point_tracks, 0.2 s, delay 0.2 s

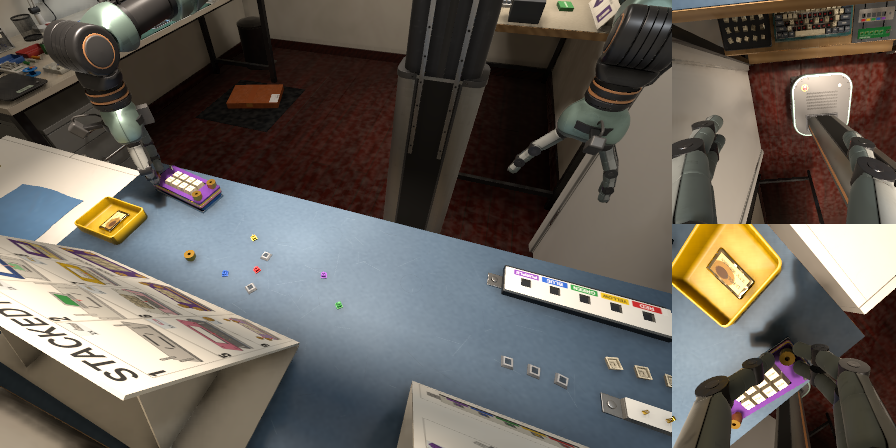R -367 -104 672, 3 67 74, -43 -66 61, 20, tips 0 -19 145, 12 18 146, -12 18 147. L 402 -83 605, 3 66 75, -87 -35 34, 126, tips 0 75 145, 12 -74 147, -12 -74 147. Base. Camera 471, -3 -67 -75
0: (121.2, 116.9, 0.583)
1: (152.6, 176.7, 0.660)
2: (150.7, 165.5, 0.684)
3: (0.000, -0.019, 0.145)
4: (0.012, 0.018, 0.146)
5: (-0.012, 0.018, 0.147)
10: (594.6, 117.2, 0.515)
11: (515.1, 165.1, 0.630)
12: (604.4, 189.7, 0.580)
13: (0.000, 0.075, 0.145)
14: (0.012, -0.074, 0.147)
15: (-0.012, -0.074, 0.147)
base: (0.000, 0.000, 0.000)

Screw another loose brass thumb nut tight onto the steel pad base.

0: (121.9, 114.6, 0.582)
1: (161.0, 170.2, 0.668)
2: (143.6, 167.8, 0.675)
3: (0.000, -0.018, 0.145)
10: (594.7, 117.2, 0.515)
11: (515.2, 165.0, 0.630)
12: (604.3, 189.7, 0.581)
